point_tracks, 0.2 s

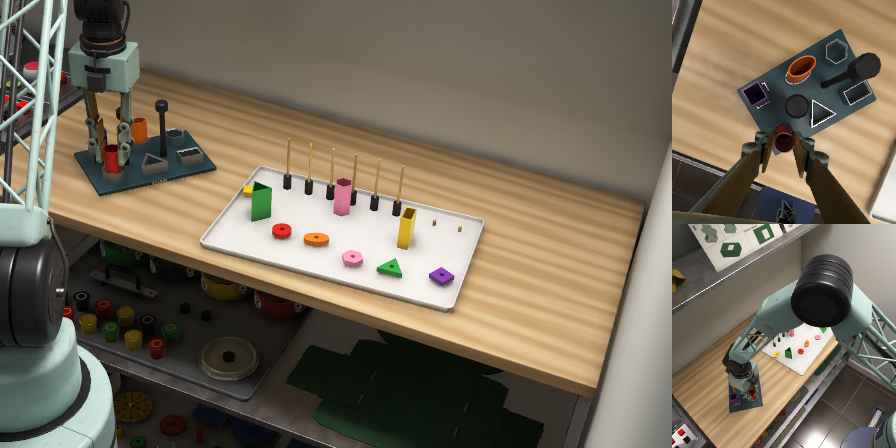R -476 -155 2000, -7 81 58, 99 14 -8, 34. Base. Camera 1987, 7 -82 -57
0: (106.8, 99.6, 1.931)
1: (98.4, 148.2, 2.002)
2: (123.3, 151.6, 1.998)
base: (0.000, 0.000, 0.000)

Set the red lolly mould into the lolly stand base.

0: (106.9, 100.1, 1.931)
1: (95.9, 148.2, 2.003)
2: (125.9, 152.4, 1.998)
